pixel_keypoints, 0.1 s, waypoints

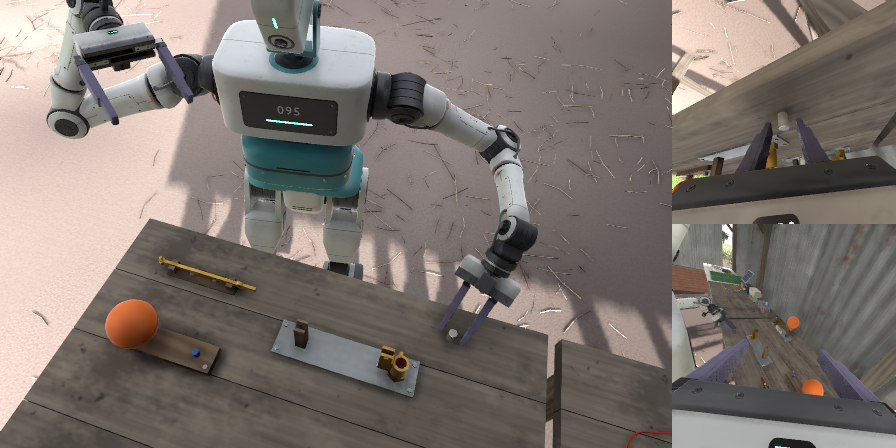R -335 -217 808, 54 82 -17, -77 41 -49, 128. L 265 242 996, -44 86 27, 79 51 -33, 44. Base. Camera 972, 4 -58 -81

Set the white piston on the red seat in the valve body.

R286248500 L644594500623665505610652495 B499500500
